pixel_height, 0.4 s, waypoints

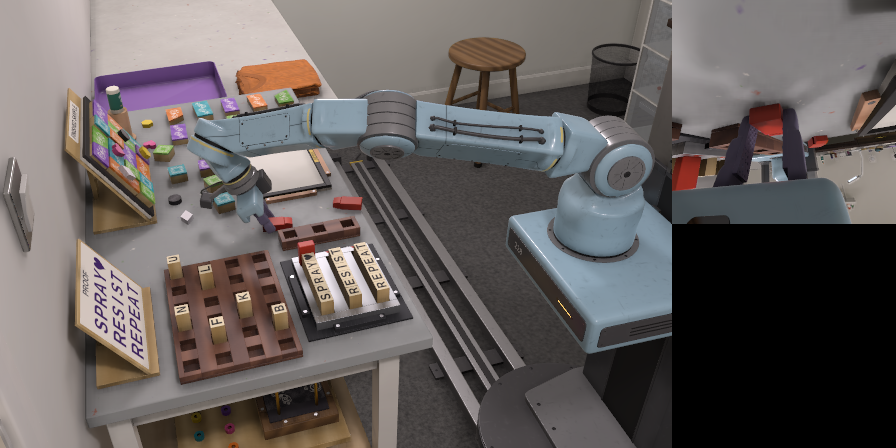R -155 794 1140, 43 90 5, -10 0 99, 27. Base. Camera 794, -2 58 81, 100 3 0

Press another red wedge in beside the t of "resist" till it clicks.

R267213007500500500473 B500500500
